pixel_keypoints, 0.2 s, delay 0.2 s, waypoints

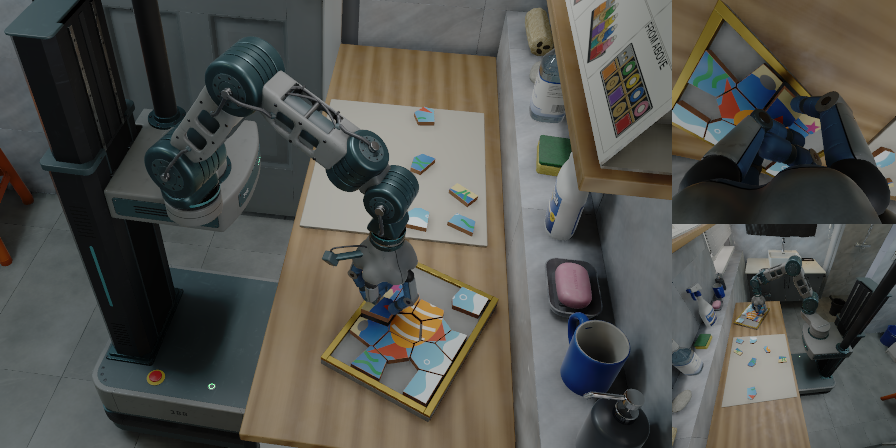R 82 138 1250, -1 70 71, 53 -60 60, 0, tips 0 22 127, 25 0 159, 0 -18 94, -26 0 159. Base. Camera 1047, 2 -71 -71

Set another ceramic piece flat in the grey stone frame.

R547547504540618503545607503t500506494i486500495m500495499r513500495 B500500500
